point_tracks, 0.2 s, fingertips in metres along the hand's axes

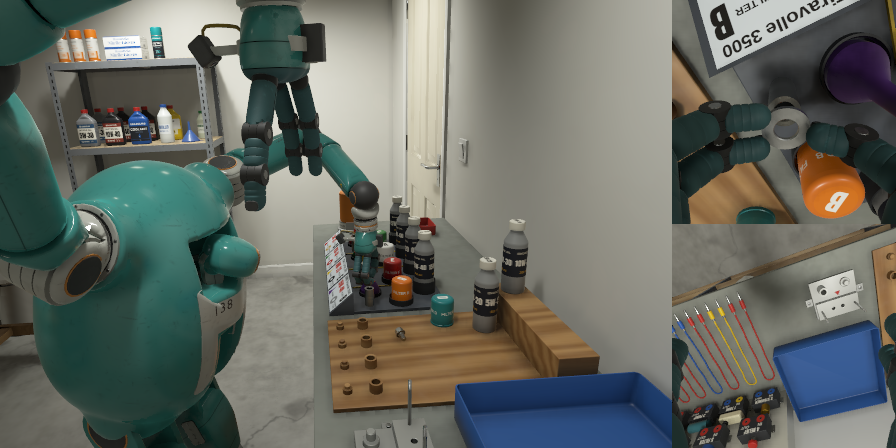R -50 -48 436, 4 96 29, 22 -29 93, 126, tips 0 -75 146, 12 74 147, -12 74 147. L 87 151 1187, 7 94 32, 41 -32 85, 21, tips 0 22 130, 12 -16 131, -12 -16 131. Base. Camera 572, -4 -96 -29
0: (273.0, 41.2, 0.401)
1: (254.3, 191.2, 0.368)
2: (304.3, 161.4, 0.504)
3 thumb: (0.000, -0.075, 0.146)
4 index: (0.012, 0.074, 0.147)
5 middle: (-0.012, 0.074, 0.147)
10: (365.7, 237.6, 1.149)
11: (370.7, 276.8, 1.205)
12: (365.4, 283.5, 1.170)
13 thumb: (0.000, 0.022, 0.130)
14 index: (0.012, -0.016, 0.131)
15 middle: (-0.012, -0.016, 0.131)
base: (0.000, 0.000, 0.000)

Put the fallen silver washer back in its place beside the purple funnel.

0: (273.4, 41.5, 0.401)
1: (254.6, 191.6, 0.368)
2: (304.5, 161.7, 0.504)
10: (364.6, 242.2, 1.152)
11: (369.5, 282.2, 1.202)
12: (366.3, 286.6, 1.179)
13 thumb: (0.000, 0.017, 0.127)
14 index: (0.012, -0.013, 0.129)
15 middle: (-0.012, -0.013, 0.130)
